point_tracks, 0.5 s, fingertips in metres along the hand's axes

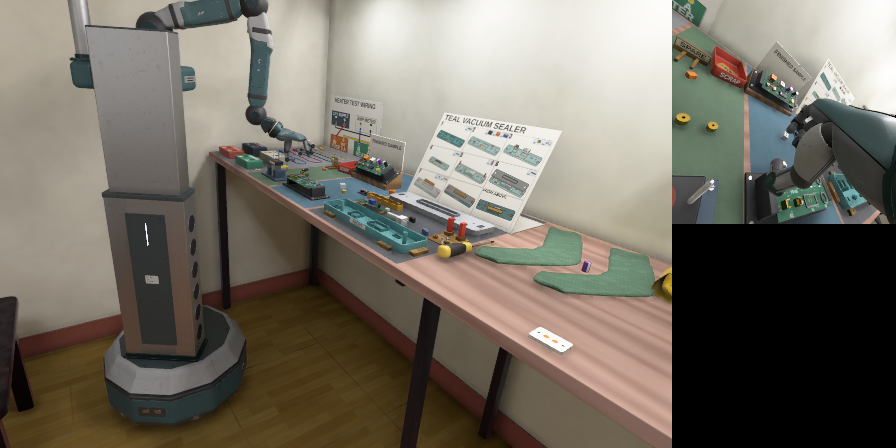R -132 -245 1554, 24 90 37, 97 -25 -2, 30, tips 16 16 107, 16 78 108, 6 43 74. Base. Camera 428, 6 -93 -36
0: (292.0, 128.6, 1.510)
1: (294.3, 161.0, 1.555)
2: (306.9, 157.7, 1.553)
3 thumb: (0.016, 0.016, 0.107)
4 index: (0.016, 0.078, 0.108)
5 middle: (0.006, 0.043, 0.074)
base: (0.000, 0.000, 0.000)

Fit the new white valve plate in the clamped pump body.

0: (292.1, 128.7, 1.510)
1: (294.3, 161.0, 1.555)
2: (306.9, 157.8, 1.554)
4 index: (0.016, 0.079, 0.108)
base: (-0.148, -0.016, 0.227)
